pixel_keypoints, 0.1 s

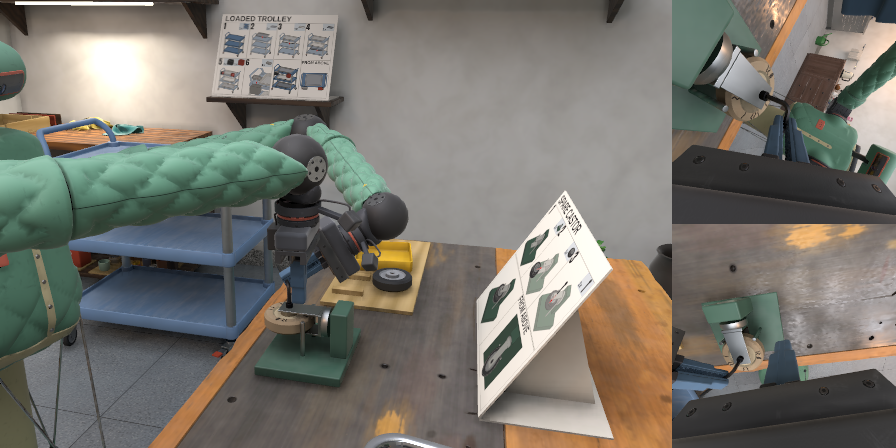R -58 111 914, -1 95 31, -15 31 -94, 0. L -86 97 1050, -84 53 -10, -45 -79 -41, 5. Camera 557, 1 -95 -31

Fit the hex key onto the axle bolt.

R462495500 L507526500450572501454584499
